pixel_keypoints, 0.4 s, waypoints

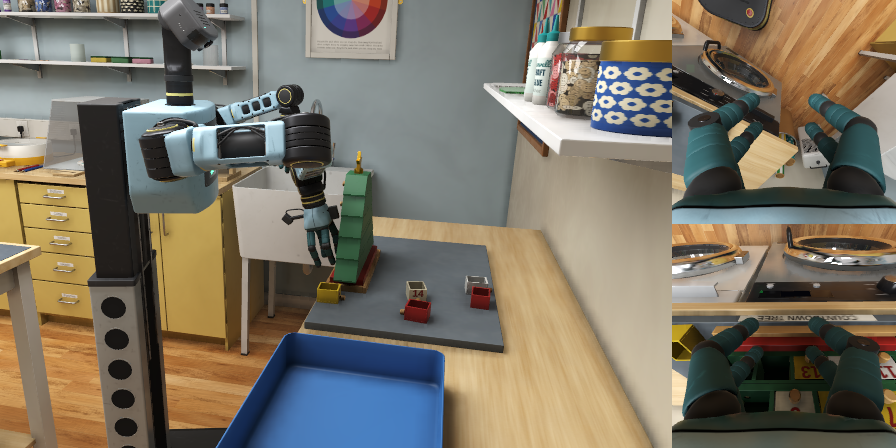R -21 80 1349, 24 94 23, 20 -28 94, 51, tips 18 -34 131, 19 33 131, -19 34 131, -19 -33 131. L -147 -183 1709, -3 95 30, -37 -29 88, 50, tips 19 33 131, 19 -33 131, -19 -33 131, -19 33 131. Base. Camera 1417, 2 -95 -30

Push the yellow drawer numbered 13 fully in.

R472477496483549504486539490t500510498i500485497m500485497r500515497 L453357500451410498456416502t500500500i500500500m500500500r500500500 B500500500
